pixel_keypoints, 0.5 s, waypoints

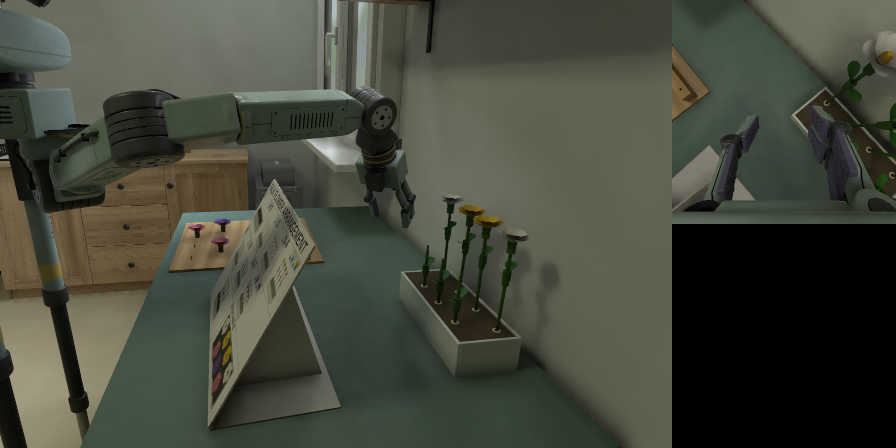R 116 -24 913, 23 70 68, 87 17 -46, 64. Base. Camera 465, 2 -95 -31

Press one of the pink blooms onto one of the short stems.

R499394673484450649520453677 B500500500
